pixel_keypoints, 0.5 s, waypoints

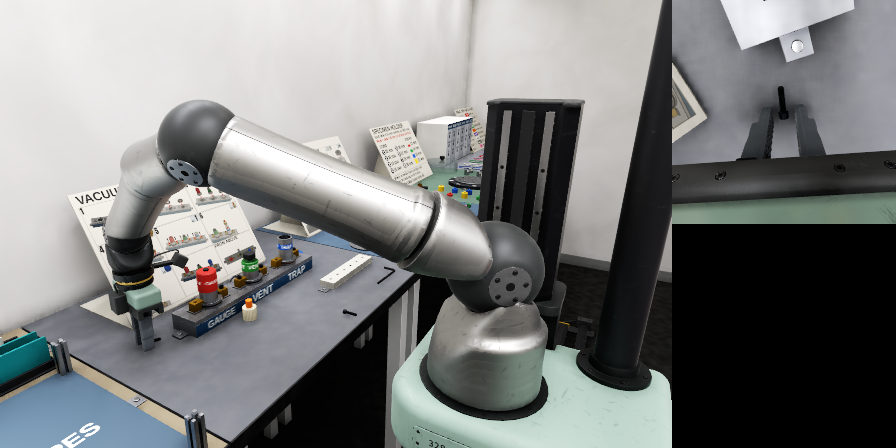R -367 224 870, 1 95 31, 70 21 -68, 21. Base. Camera 494, -1 -95 -31

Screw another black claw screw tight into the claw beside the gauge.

R301584500308666492312671509 B500500500
